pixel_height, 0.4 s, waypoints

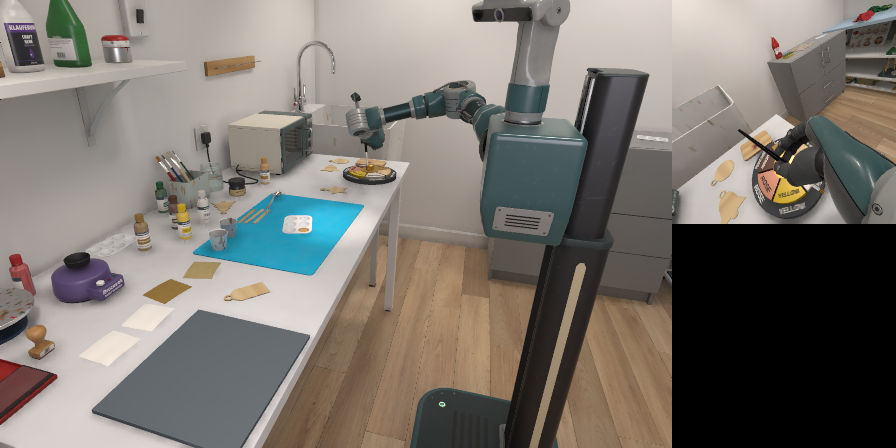R 113 395 1617, -28 58 77, 95 5 31, 4, tips 15 37 125, 23 56 125, 6 56 125, -10 43 56, -22 42 51. Base. Camera 554, 0 41 91, 100 -1 0

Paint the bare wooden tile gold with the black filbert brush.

R349147163509467508496t501515495i499492497m500492496r500500500l500500500 B500500500
